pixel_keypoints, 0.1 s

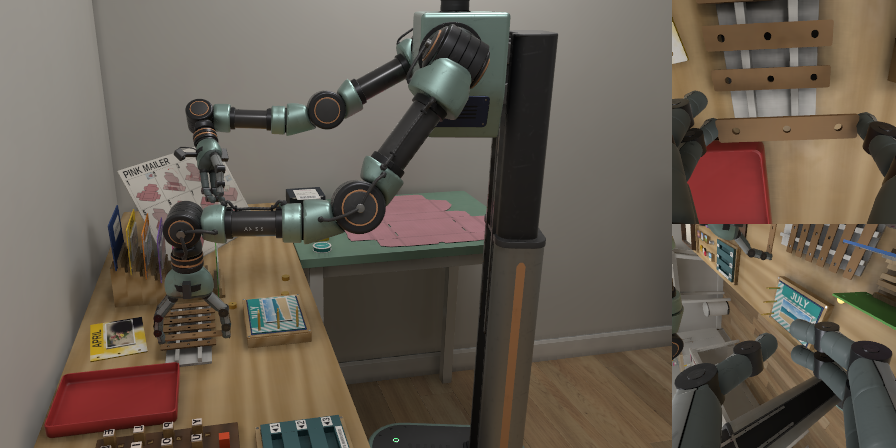R -276 -70 1470, 28 85 -46, -41 53 74, 10, tips 0 -14 146, 12 13 146, -12 13 146. L -282 214 1236, -3 91 41, 99 -1 10, 110, tips 0 64 145, 12 -67 147, -12 -58 147. Base. Camera 668, -1 -94 -33

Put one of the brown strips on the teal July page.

R373394500384450502381458498t500500500i500500500m500500500 L375557508408635508350638509t500496501i500500500m500507501
